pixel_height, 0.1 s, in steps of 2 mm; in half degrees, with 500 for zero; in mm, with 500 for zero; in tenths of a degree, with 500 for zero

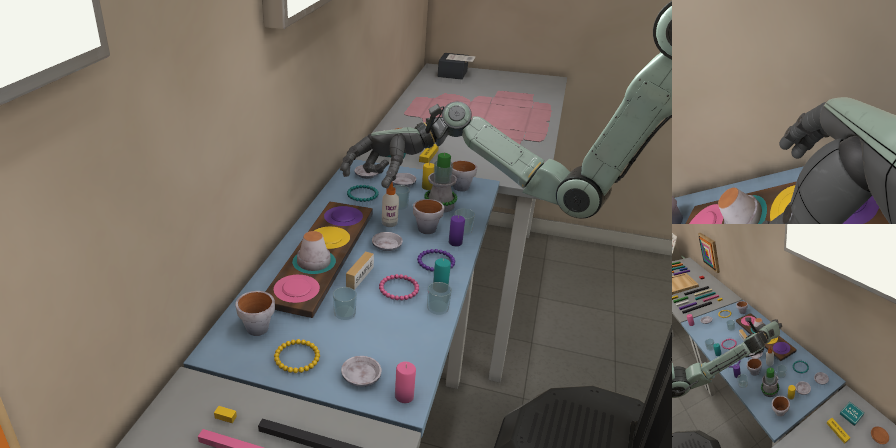R 67 693 1359, -50 52 -69, -82 -3 57, 94, tips 19 -1 149, 30 113 150, 9 113 150, -14 48 80. Base. Camera 1699, 0 52 85, 100 1 0

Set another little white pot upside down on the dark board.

R384165503501499498501t500500500i500500500m500500500r500500500 B500500500
